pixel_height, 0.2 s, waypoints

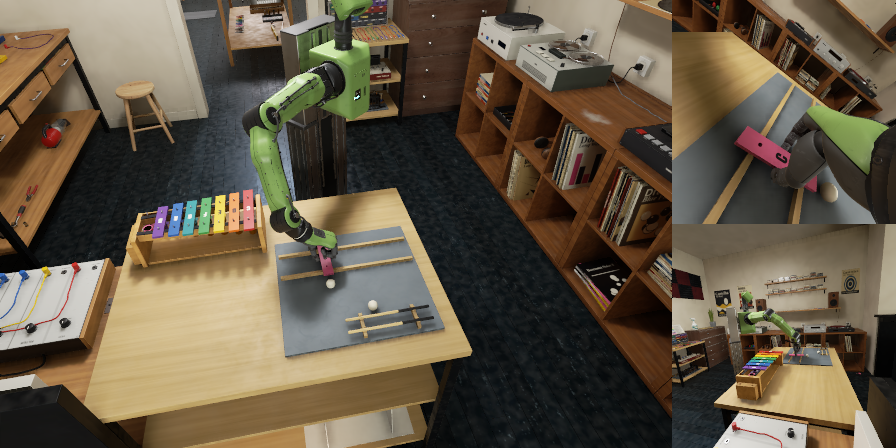R -67 949 882, 0 100 0, 98 0 20, 17, tips 15 24 124, 15 69 126, 6 43 74, -10 40 66. Base. Camera 981, -2 68 74, 100 3 0

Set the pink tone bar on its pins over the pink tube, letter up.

R324256032500500500484t501513497i502484495m500500500r500500499 B500500500
